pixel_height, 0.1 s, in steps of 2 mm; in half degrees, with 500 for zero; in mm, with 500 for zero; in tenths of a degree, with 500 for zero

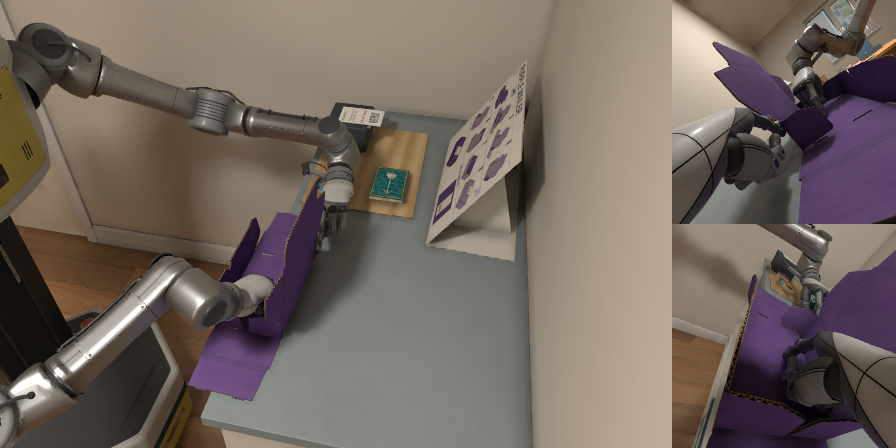R -159 886 694, 6 99 10, 57 -12 81, 0, tips 27 86 102, 31 119 131, 6 44 70, -10 41 64. L -24 878 885, -5 82 -57, 7 58 81, 0, tips 27 -84 103, 30 -117 132, 6 -44 69, -10 -40 64. Base. Camera 1689, 0 68 74, 100 1 0

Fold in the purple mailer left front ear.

R256320396495500503500t500499501i497482505m501500499r500500500 L324244405500500500500t500501500i500498499m500500500r500500500 B500500500
